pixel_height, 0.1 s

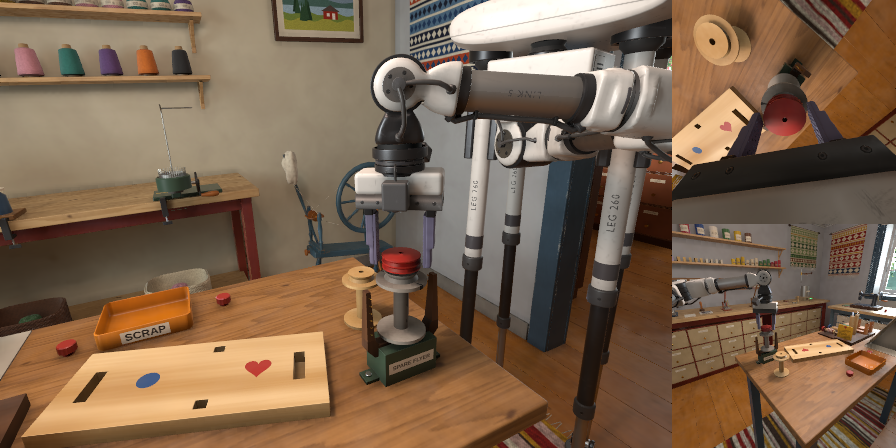R 80 199 469, 1 100 0, 95 -1 -31, 62. Base. Camera 385, -2 30 95, 100 5 0

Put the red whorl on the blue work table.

R399255186500524500481 B500500500
